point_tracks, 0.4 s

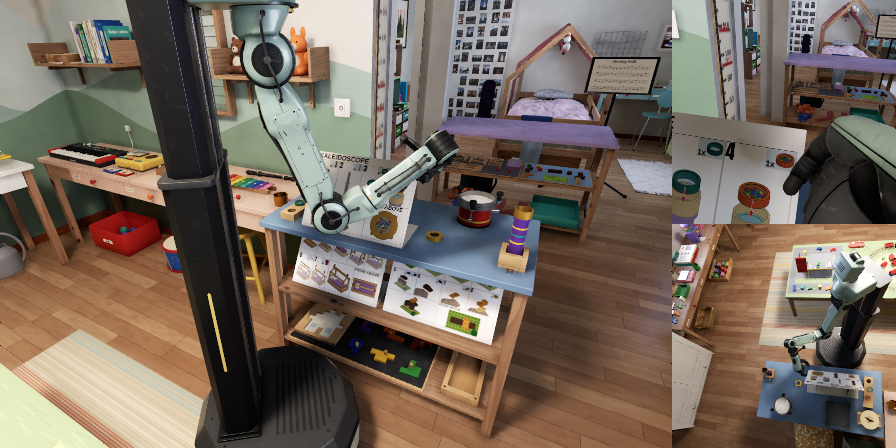R 238 -138 1201, -40 58 71, 55 -47 69, 38, tips 20 17 147, 20 94 146, 8 53 88, -14 49 78. Base. Camera 665, -2 -89 -46
0: (428.0, 155.4, 1.115)
1: (403.2, 184.7, 1.181)
2: (410.5, 177.9, 1.221)
3: (0.020, 0.017, 0.147)
4: (0.020, 0.094, 0.146)
5: (0.008, 0.053, 0.088)
6: (-0.014, 0.049, 0.078)
base: (0.000, 0.000, 0.000)

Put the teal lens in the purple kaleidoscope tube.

0: (398.1, 152.6, 1.154)
1: (374.1, 179.3, 1.218)
2: (380.4, 174.5, 1.253)
3: (0.020, 0.024, 0.147)
4: (0.021, 0.087, 0.144)
5: (0.008, 0.052, 0.085)
6: (-0.013, 0.048, 0.075)
